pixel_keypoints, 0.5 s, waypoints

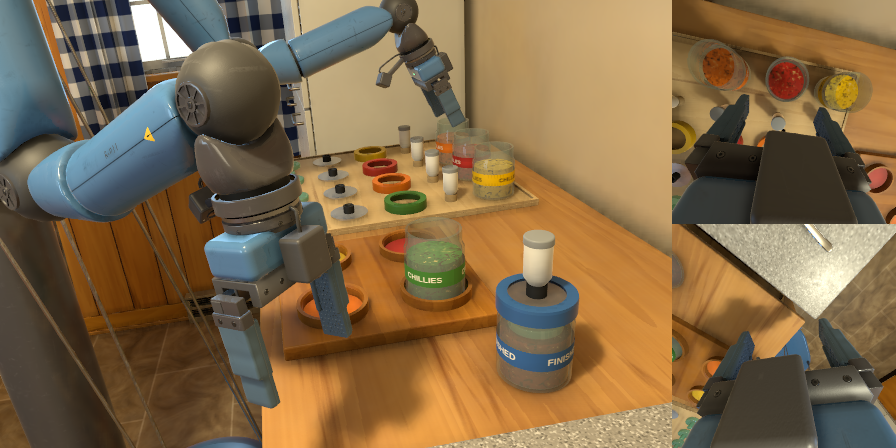R -30 111 475, 22 93 31, -57 38 -73, 94. L 228 -225 1131, 49 78 39, 14 37 -92, 94. Base. Camera 410, -10 -91 -39

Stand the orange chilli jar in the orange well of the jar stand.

R429498500 L593253593624332604598321591 B500500500
